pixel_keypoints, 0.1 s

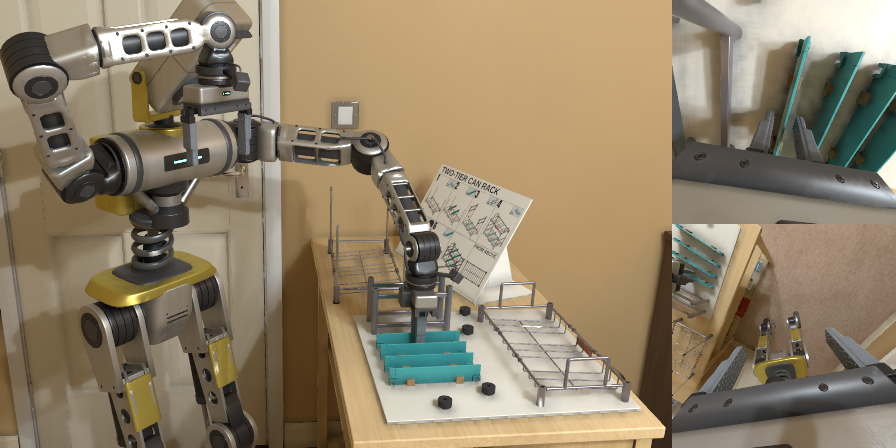R -206 -125 1238, -1 95 31, -63 23 -74, 110. L 179 247 1540, -2 95 31, 12 31 -94, 28. Base. Camera 742, 1 -95 -31

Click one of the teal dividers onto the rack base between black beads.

R380290500 L583593501582675501578660501 B500500500
